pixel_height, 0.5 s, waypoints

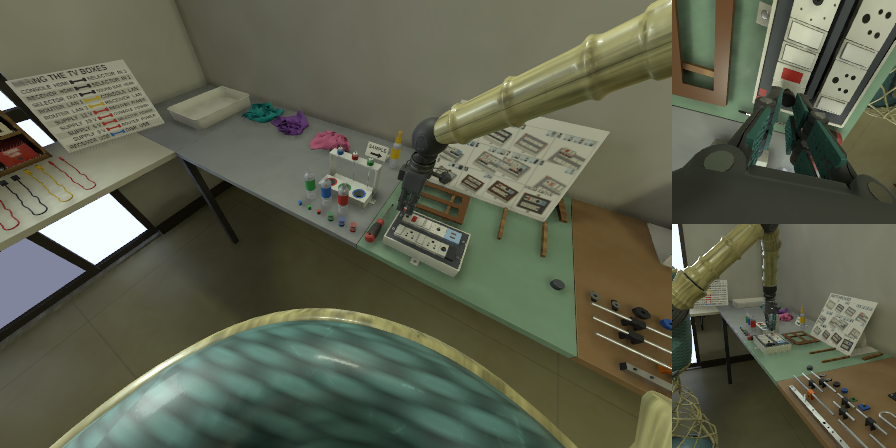R 224 511 494, 0 100 0, -53 0 -85, 16. Base. Camera 602, 0 77 63, 100 0 0

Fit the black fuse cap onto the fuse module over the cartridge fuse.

R405207080500500500484 B500500500
